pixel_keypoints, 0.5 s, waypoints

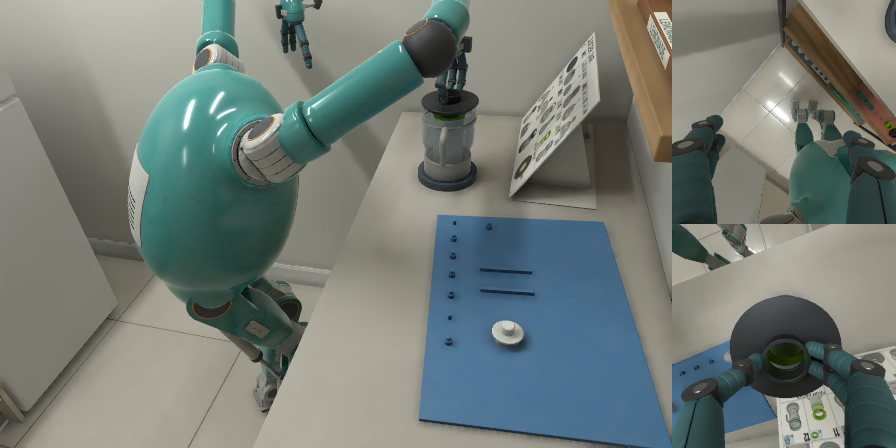R 266 -307 1256, 9 80 59, 52 -55 66, 43, tips 0 -30 145, 12 30 146, -12 31 146. L -100 -451 1424, 10 79 60, 40 52 -75, 126, tips 0 75 145, 12 -74 147, -12 -74 147. Base. Camera 767, -9 -79 -60

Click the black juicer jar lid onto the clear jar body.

R608234509607315509616303501t500531488i500474492m500474492 B500500500
